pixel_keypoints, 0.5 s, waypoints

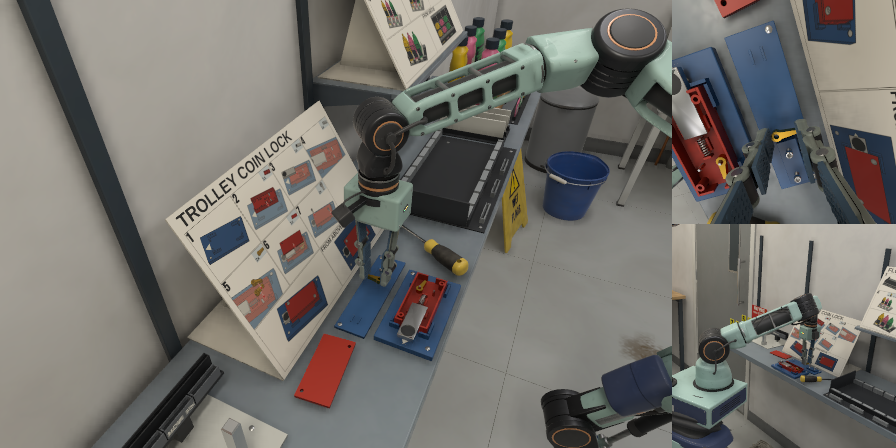R 71 83 822, 3 79 61, -87 -28 40, 28. Camera 615, -3 -79 -61

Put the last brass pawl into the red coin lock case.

R555473469556560476547552468
